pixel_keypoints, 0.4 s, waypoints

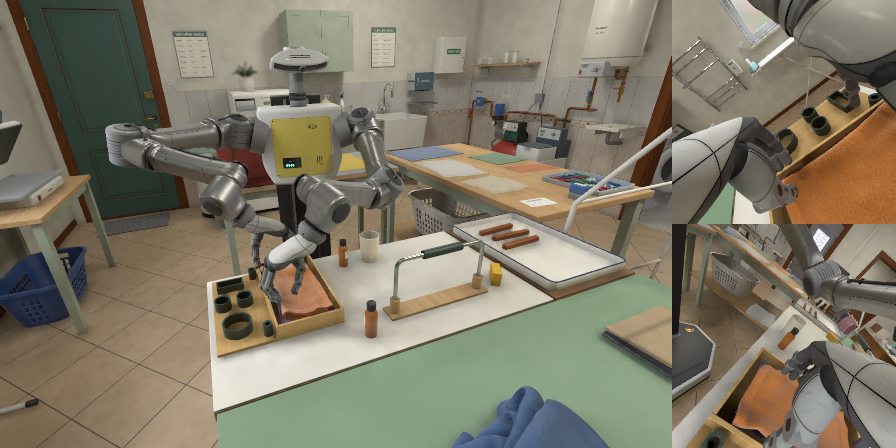R -166 95 934, 7 91 41, 93 -20 29, 85, tips 10 0 134, 25 102 135, 7 102 135, -11 102 131. L -118 156 792, 0 92 39, 93 -14 33, 26, tips 15 -30 134, 24 -72 136, 7 -72 135, -11 -73 131. Base. Camera 1344, -3 -91 -41

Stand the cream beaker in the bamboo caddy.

R456459508441524515479515500t499499500i500500500m499500500r500501500 L480493532489559531474564531t500500500i500500500m500500500r500501500 B500500500
